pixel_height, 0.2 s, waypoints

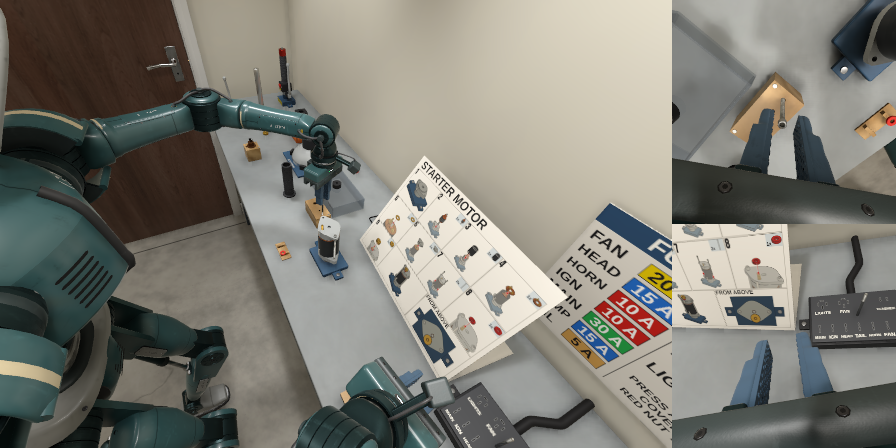R 141 476 135, 63 64 45, 58 1 -81, 24. L -20 566 657, -3 100 -1, -59 -2 -81, 20. Base. Camera 673, 2 71 70, 100 -3 0

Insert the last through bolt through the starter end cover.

L322197107500500500480 B500500500
